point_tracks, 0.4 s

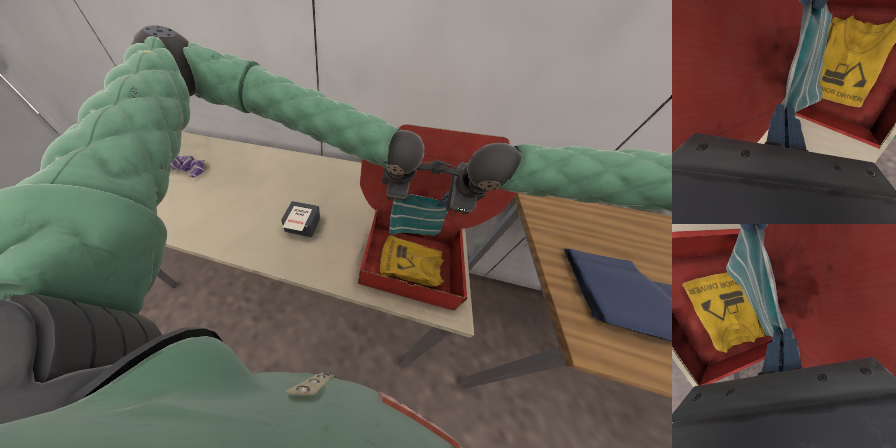R 310 -64 635, 3 22 97, 26 -94 21, 2. L 190 -92 660, 25 27 93, -26 94 -21, 2. Base. Head 17 49. Camera 710, 0 -65 -76
0: (467.6, 183.9, 0.518)
1: (443.8, 204.1, 0.633)
2: (445.1, 196.9, 0.637)
10: (400.1, 172.3, 0.548)
11: (398.7, 195.3, 0.658)
12: (400.1, 188.5, 0.662)
base: (0.000, 0.000, 0.000)
head: (0.299, 0.849)

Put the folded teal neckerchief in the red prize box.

0: (472.1, 196.1, 0.551)
1: (449.1, 209.2, 0.669)
2: (450.6, 201.8, 0.671)
10: (408.0, 184.2, 0.581)
11: (406.1, 200.6, 0.694)
12: (407.7, 193.5, 0.696)
head: (0.297, 0.849)
